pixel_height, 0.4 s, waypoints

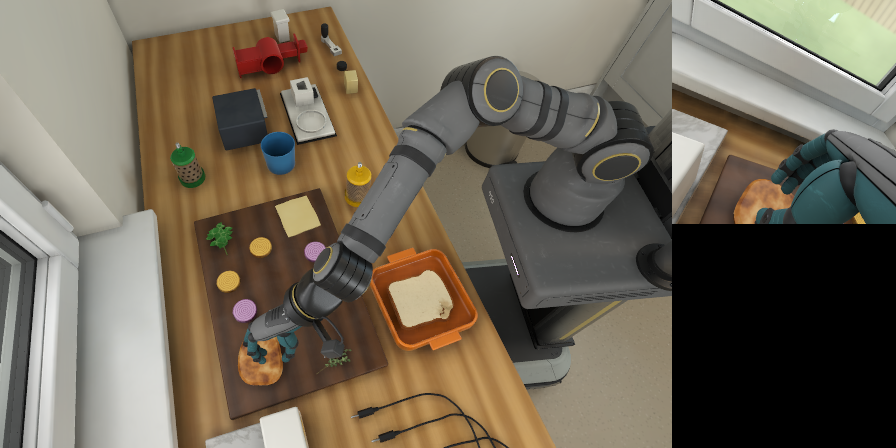R -100 690 183, -1 96 -29, -100 0 3, 24, tips 13 21 104, 18 57 105, 3 58 105. Base. Camera 800, 0 85 53, 100 0 0

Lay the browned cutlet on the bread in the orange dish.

R272354111500500500501t500500500i500501500m500499501 B529416554
